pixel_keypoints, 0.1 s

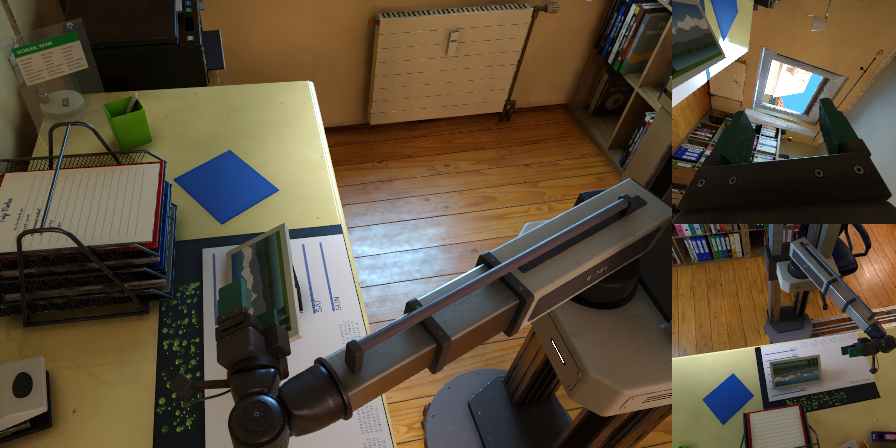R -122 116 796, -17 -69 70, -43 -58 -69, 74. Camera 959, 3 -68 -74

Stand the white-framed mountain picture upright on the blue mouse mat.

R421750529
